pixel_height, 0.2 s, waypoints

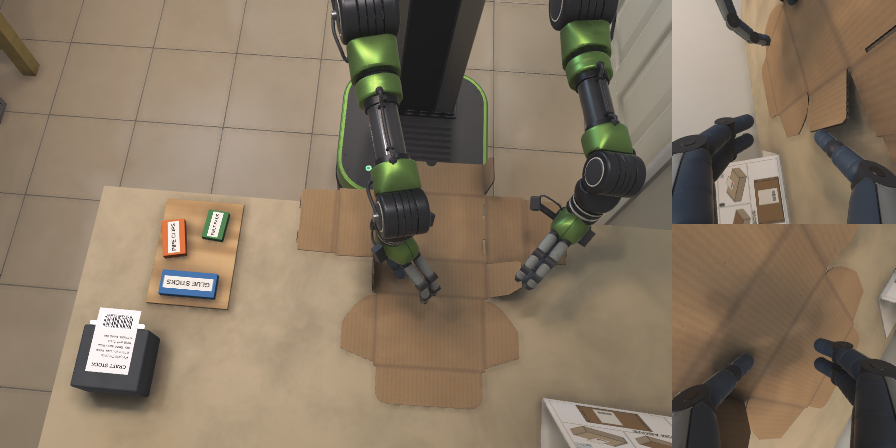R 125 1152 342, 34 85 -41, 55 -53 -65, 65, tips 0 -42 146, 12 41 146, -12 41 146. L 331 1117 343, -59 45 -67, 30 89 34, 66, tips 0 42 146, 12 -41 146, -12 -41 146. Base. Camera 1193, -2 93 37, 100 2 0

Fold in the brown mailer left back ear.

R412281035500500499511t500489500i500501500m500501500 L522276075500502500501t500501500i500500500m500500500 B500500500
